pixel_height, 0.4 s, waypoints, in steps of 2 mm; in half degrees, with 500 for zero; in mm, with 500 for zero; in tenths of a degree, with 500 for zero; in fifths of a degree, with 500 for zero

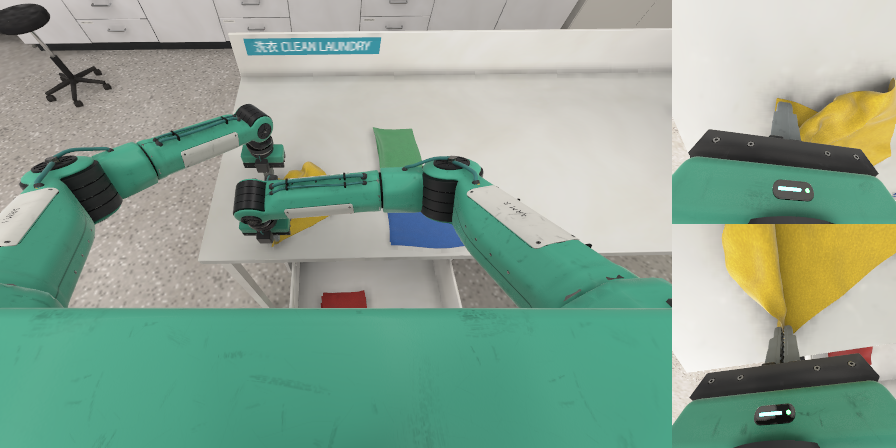R -164 668 342, 0 99 14, 100 0 2, 2. L -200 679 549, 0 100 -1, 100 0 2, 0. Base. Head 0 60. Camera 1493, 0 87 50, 100 0 0

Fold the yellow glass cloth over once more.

R273236412500500500498 L268172406500500500500 E500499
